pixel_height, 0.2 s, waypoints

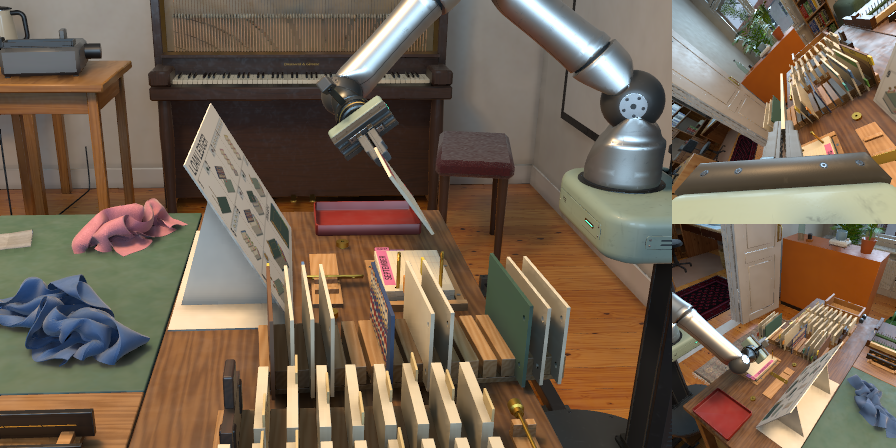R 76 347 1240, 28 26 -92, -80 59 -8, 4. Base. Camera 575, 0 35 94, 100 -1 0

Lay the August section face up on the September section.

R379159215502500481496 B500500500
